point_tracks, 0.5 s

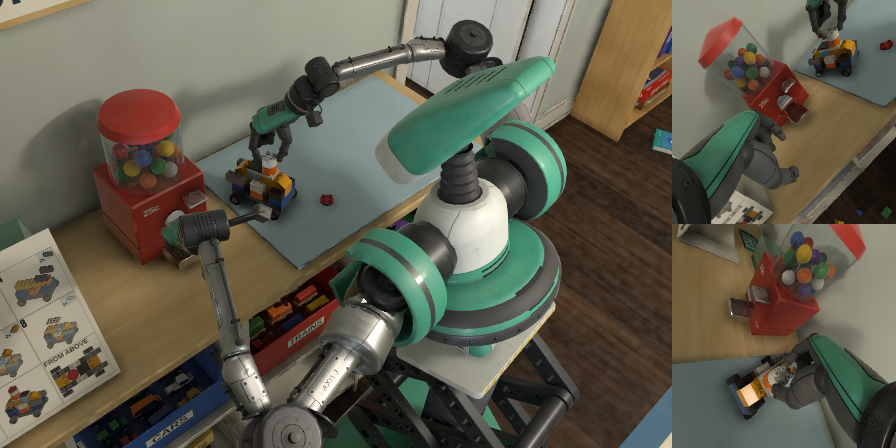R -143 -145 1502, -7 69 72, -100 0 -9, 14, tips 15 26 124, 15 67 125, 7 45 63, -10 43 56, -22 42 51. L -242 66 1249, -6 69 72, 45 67 -60, 29, tips 15 -17 124, 15 -77 125, 6 -44 74, -10 -41 66, -22 -39 60. Base. Camera 1140, 6 -69 -72
0: (268.3, 110.5, 1.416)
1: (276.4, 155.5, 1.504)
2: (260.3, 155.4, 1.501)
3: (0.015, 0.026, 0.124)
4: (0.015, 0.067, 0.125)
5: (0.007, 0.045, 0.063)
6: (-0.010, 0.043, 0.056)
7: (-0.022, 0.042, 0.051)
10: (193.8, 213.1, 1.162)
11: (204.2, 269.6, 1.235)
12: (195.1, 250.4, 1.264)
13: (0.015, -0.017, 0.124)
14: (0.015, -0.077, 0.125)
15: (0.006, -0.044, 0.074)
16: (-0.010, -0.041, 0.066)
17: (-0.022, -0.039, 0.060)
base: (0.000, 0.000, 0.000)

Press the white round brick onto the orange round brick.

0: (268.3, 116.2, 1.426)
1: (273.3, 160.6, 1.513)
2: (263.9, 160.6, 1.511)
3: (0.017, 0.046, 0.118)
4: (0.018, 0.048, 0.119)
5: (0.007, 0.044, 0.063)
7: (-0.021, 0.042, 0.051)
10: (193.6, 213.1, 1.163)
11: (204.1, 269.6, 1.235)
12: (194.9, 250.3, 1.264)
15: (0.007, -0.043, 0.074)
17: (-0.021, -0.040, 0.059)
